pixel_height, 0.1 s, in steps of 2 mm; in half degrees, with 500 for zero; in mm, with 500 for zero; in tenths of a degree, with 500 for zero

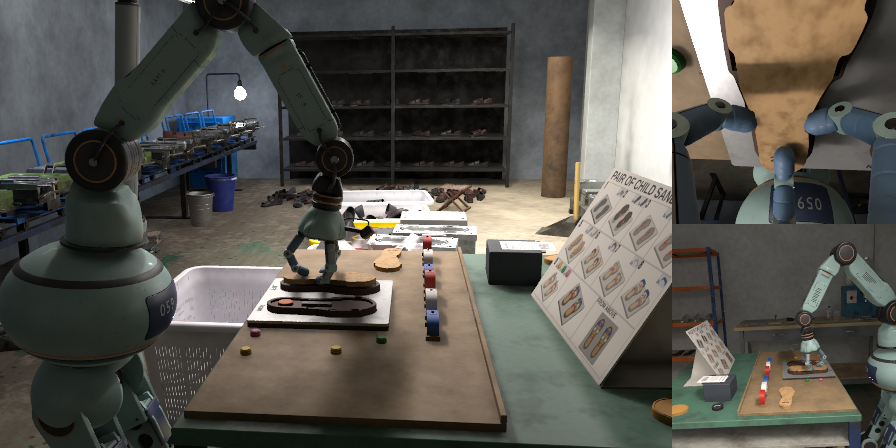R -50 394 1323, -18 98 2, -54 -8 -83, 35, tips 0 -31 133, 23 13 133, -16 9 130. Base. Camera 1299, 0 21 98, 100 1 0

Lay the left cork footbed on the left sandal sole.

R313279452500500500485t500505498i496493497m500500500 B500500500
